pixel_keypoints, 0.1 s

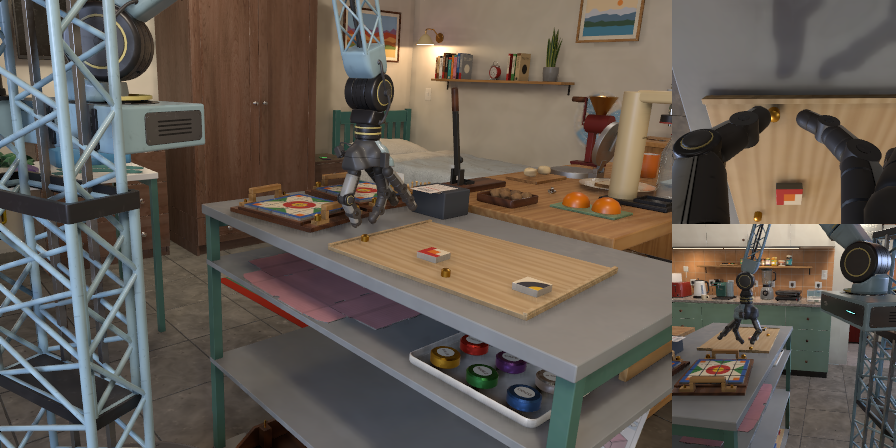R 67 -20 1282, -2 96 26, 77 -15 62, 27, tips 0 -26 176, 30 124 157, 0 24 178, -30 125 157. Camera 373, 3 -97 -26

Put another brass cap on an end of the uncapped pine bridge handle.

R530415493520495489535490496t500500500i500500500m500500500r500500500
